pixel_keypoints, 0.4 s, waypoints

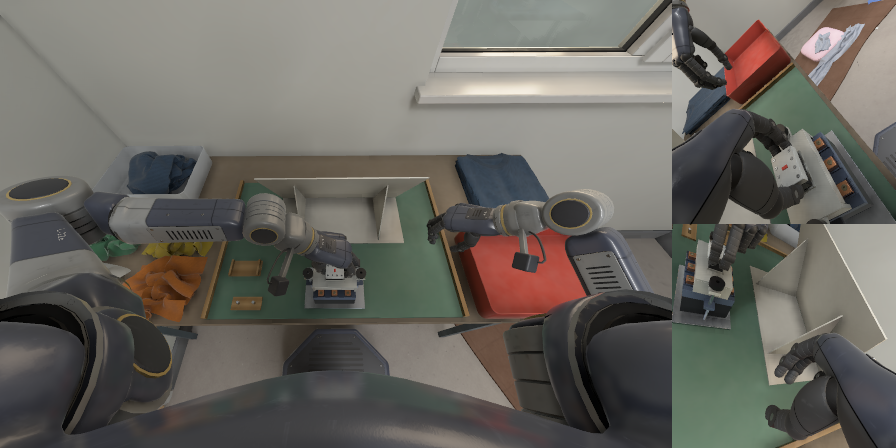R 263 46 543, 0 53 85, -82 -48 30, 33, tips 15 23 124, 24 71 125, 7 71 125, -10 40 66, -21 39 60. L -2 114 543, 2 52 85, -100 -1 2, 37, tips 15 -20 124, 23 -72 125, 6 -72 124, -10 -43 56, -22 -42 50. Base. Head 0 58. Camera 1472, 0 -53 -85

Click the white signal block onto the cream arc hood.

R632485500619536498595517502t500500500r500500500l500500500 L497536493488567494506568495t505456482i498523494m499520492r500500500l501500500 B500500500
